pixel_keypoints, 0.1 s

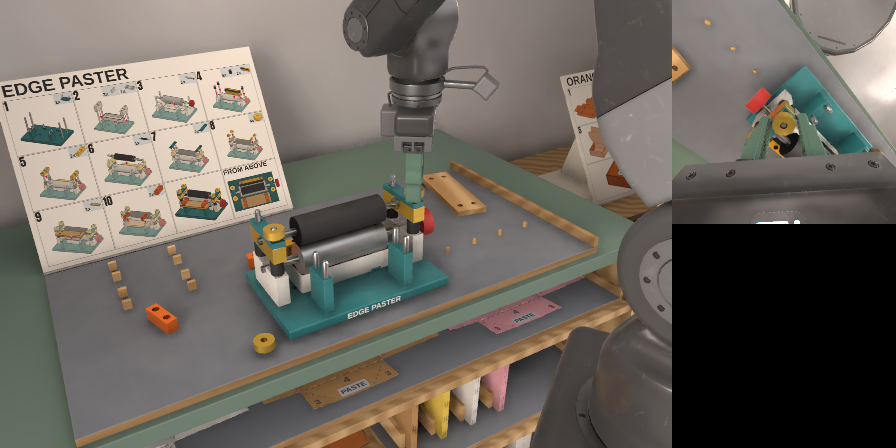R 108 -51 834, 4 88 48, -18 47 -86, 32. Base. Camera 1319, -4 -88 -48

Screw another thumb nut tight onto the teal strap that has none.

R579316499576430503579456495 B500500500
